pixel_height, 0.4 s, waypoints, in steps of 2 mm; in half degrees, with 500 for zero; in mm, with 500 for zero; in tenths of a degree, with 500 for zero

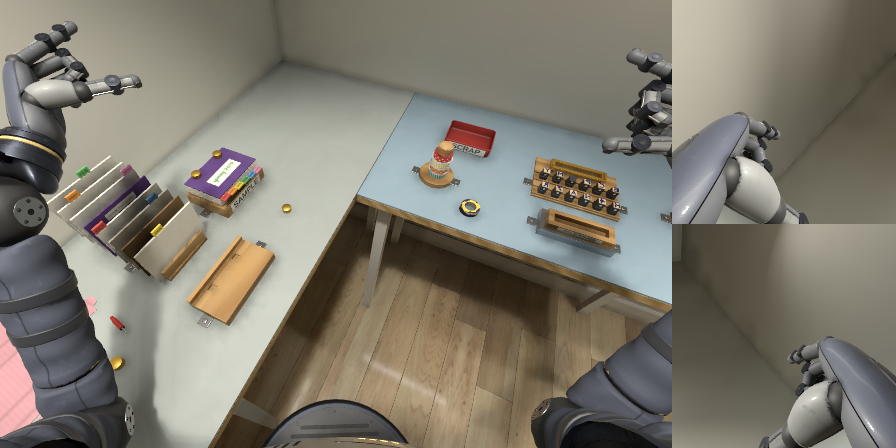R 314 192 307, -91 -9 40, 41 -36 84, 72, tips 15 -12 123, 15 106 124, 6 44 75, -10 40 66, -21 39 60. L -304 194 410, 62 -7 78, 76 30 -57, 72, tips 15 12 123, 15 -106 124, 6 -44 75, -10 -40 66, -21 -39 60. Base. Camera 1409, 0 81 59, 100 0 0

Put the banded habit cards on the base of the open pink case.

R625098608500500500499t500500500i500500500m500499501r500500500l500500501 L097054607500500500499t500500500i500500500m500501501r500500500l500500501 B500500615
